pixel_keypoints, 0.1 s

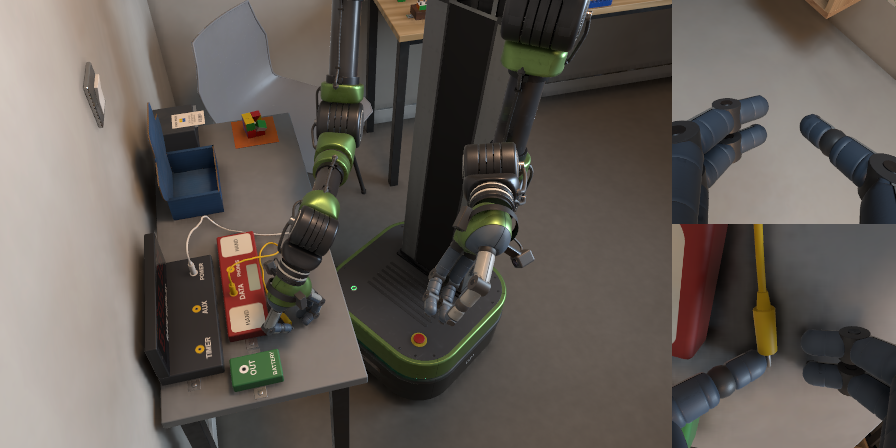R -81 206 1145, 6 71 70, 77 -48 42, 22, tips 0 -20 129, 12 19 131, -12 19 131. L 144 112 733, -46 88 -14, 27 -2 -96, 23, tips 0 20 145, 12 -19 147, -12 -19 147. Base. Camera 979, -2 -68 -73

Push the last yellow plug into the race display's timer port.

R449596499447661498466641501t500500500i500500500m500501500 L647506500t500500500i500500499m500500499
